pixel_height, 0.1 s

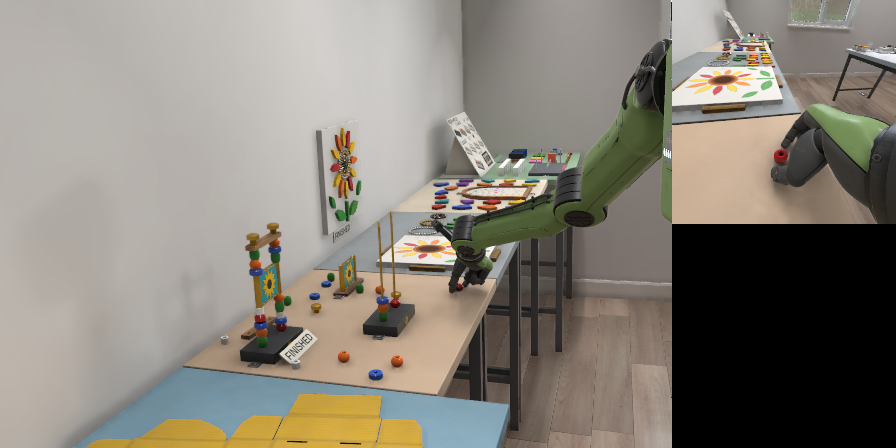R 262 539 1621, -33 87 37, 74 0 67, 19, tips 15 23 124, 16 71 125, 6 43 74, -10 40 66. Base. Camera 554, -1 22 97, 100 6 0

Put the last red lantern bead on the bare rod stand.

R459284014500500500501t500500500i500500500m500500500r500500500 B500500500
